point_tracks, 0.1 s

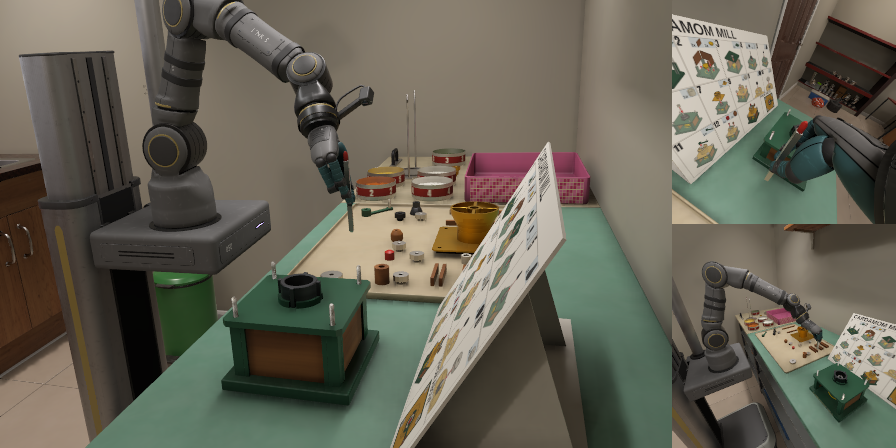R 19 -40 868, 42 89 17, -26 29 -92, 0, tips 12 32 104, 13 46 106, 6 37 54. Base. Camera 1203, -6 -96 -29
0: (313.9, 121.6, 0.848)
1: (349.7, 194.3, 0.877)
2: (346.4, 197.7, 0.859)
3: (0.012, 0.032, 0.104)
4: (0.013, 0.046, 0.106)
5: (0.006, 0.037, 0.054)
base: (0.000, 0.000, 0.000)

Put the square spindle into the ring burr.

0: (293.7, 116.9, 0.796)
1: (332.2, 194.7, 0.824)
2: (328.2, 198.2, 0.806)
3: (0.015, 0.044, 0.099)
4: (0.016, 0.033, 0.100)
5: (0.006, 0.038, 0.053)
